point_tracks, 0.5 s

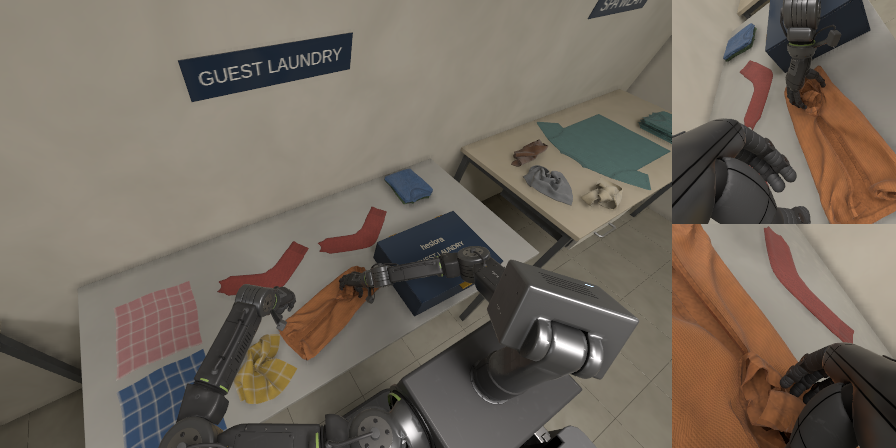R 58 264 1192, -5 64 76, -89 -38 26, 63, tips 12 1 104, 18 77 105, 4 77 105, -11 78 102, -23 79 90. L -151 259 898, -13 72 69, -53 54 -65, 22, tips 13 -22 104, 18 -56 105, 3 -56 105, -11 -57 102, -23 -59 92. Base. Camera 1116, 5 -64 -77
0: (352.7, 274.8, 1.100)
1: (359.6, 295.2, 1.181)
2: (340.4, 286.0, 1.203)
3: (0.012, 0.001, 0.104)
4: (0.018, 0.077, 0.105)
5: (0.004, 0.077, 0.105)
6: (-0.011, 0.078, 0.102)
7: (-0.023, 0.079, 0.090)
10: (284.0, 287.7, 0.815)
11: (278.9, 316.1, 0.884)
12: (288.0, 305.9, 0.911)
13: (0.013, -0.022, 0.104)
14: (0.018, -0.056, 0.105)
15: (0.003, -0.056, 0.105)
16: (-0.011, -0.057, 0.102)
17: (-0.023, -0.059, 0.092)
base: (0.000, 0.000, 0.000)

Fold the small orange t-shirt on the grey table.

0: (352.3, 275.6, 1.099)
1: (357.8, 295.2, 1.181)
2: (341.5, 287.3, 1.200)
3: (0.012, 0.008, 0.104)
4: (0.018, 0.071, 0.105)
5: (0.004, 0.072, 0.105)
6: (-0.011, 0.073, 0.102)
7: (-0.023, 0.074, 0.091)
10: (284.0, 287.7, 0.815)
11: (278.9, 316.2, 0.884)
12: (288.1, 305.9, 0.911)
14: (0.018, -0.057, 0.105)
15: (0.003, -0.057, 0.105)
17: (-0.023, -0.058, 0.092)
